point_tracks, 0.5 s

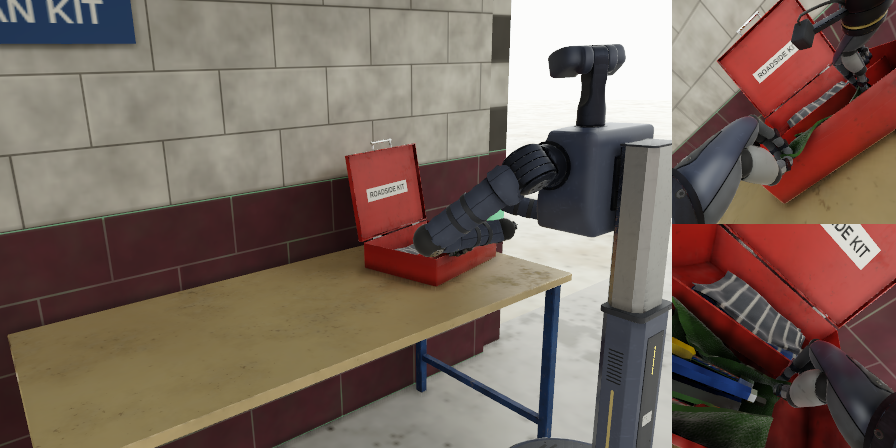R 484 77 2113, -2 95 31, -72 -23 66, 0, tips 15 39 125, 16 54 126, 7 45 63, -10 43 56, -22 41 51. L 420 101 1873, -27 77 58, 59 61 -53, 0, tips 16 -45 122, 20 -58 125, 4 -56 124, -13 -53 122, -28 -54 109. Base. Camera 697, -4 -97 -25
0: (461.8, 213.3, 2.076)
1: (461.3, 243.3, 2.106)
2: (456.9, 242.1, 2.120)
3: (0.015, 0.039, 0.125)
4: (0.016, 0.054, 0.126)
5: (0.007, 0.045, 0.063)
6: (-0.010, 0.043, 0.056)
7: (-0.022, 0.041, 0.051)
10: (471.1, 225.6, 1.804)
11: (458.6, 254.0, 1.868)
12: (454.5, 250.3, 1.879)
13: (0.016, -0.045, 0.122)
14: (0.020, -0.058, 0.125)
15: (0.004, -0.056, 0.124)
16: (-0.013, -0.053, 0.122)
17: (-0.028, -0.054, 0.109)
base: (0.000, 0.000, 0.000)

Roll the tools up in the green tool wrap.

0: (461.0, 211.4, 2.077)
1: (461.4, 241.6, 2.105)
2: (456.9, 240.5, 2.119)
3: (0.017, 0.060, 0.117)
4: (0.020, 0.032, 0.117)
7: (-0.021, 0.041, 0.051)
13: (0.016, -0.054, 0.118)
14: (0.020, -0.049, 0.122)
15: (0.004, -0.054, 0.123)
